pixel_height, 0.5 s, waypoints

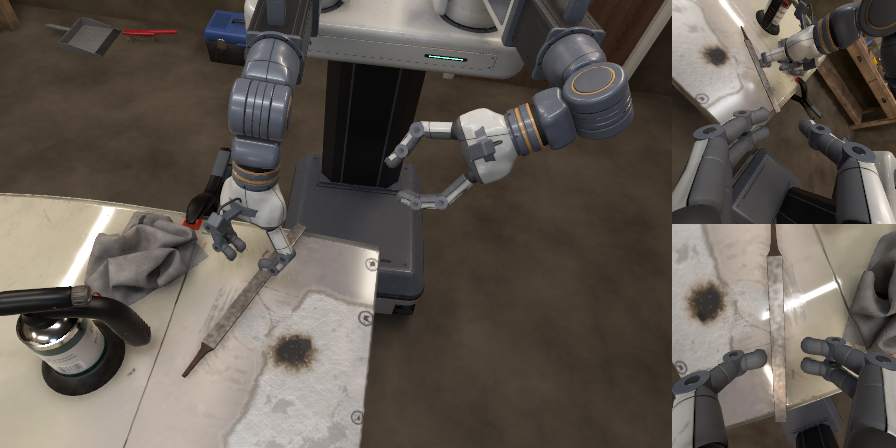R -90 604 371, -11 96 -25, -88 3 48, 32, tips 0 -25 129, 12 24 130, -12 24 130. L 123 475 435, -81 59 1, -39 -56 73, 32, tips 0 25 146, 12 -24 147, -12 -24 147. Camera 711, 5 80 59, 100 -6 0

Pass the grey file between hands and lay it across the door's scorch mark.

R254287051530499489501t500500500i500500500m500500500 L402176237500500500501t500500499i500500500m500500500
